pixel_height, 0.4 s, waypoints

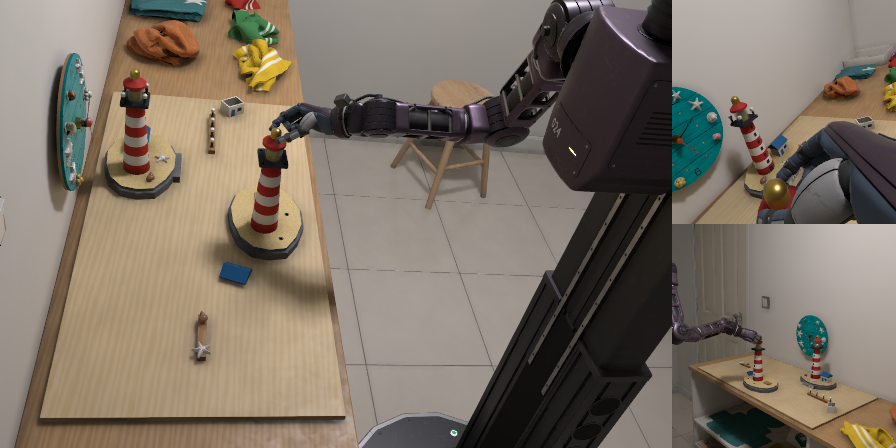R 15 756 1145, -78 53 -33, -39 0 92, 15, tips 12 20 105, 13 59 105, 5 36 62, -8 34 56, -17 33 50. Base. Camera 1032, 11 64 76, 99 -17 0

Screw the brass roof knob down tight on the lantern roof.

R277132276500466500501t500500500i500500500m500500500r500500500l500500500 B500500500
